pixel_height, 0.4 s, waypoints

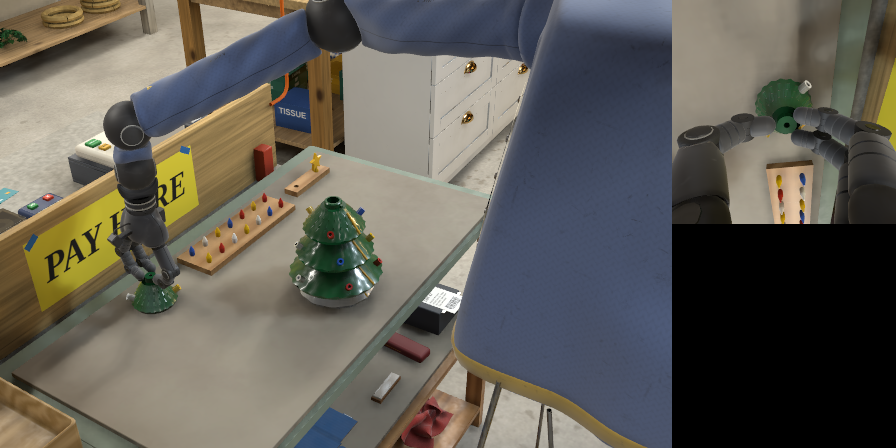R -415 998 1359, -4 100 4, -77 -6 64, 19, tips 0 -22 159, 15 20 160, -15 20 160. Base. Camera 1070, -2 54 84, 100 3 0

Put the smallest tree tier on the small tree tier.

R151278072500500500490t500505500i500495500m500495500 B500500500
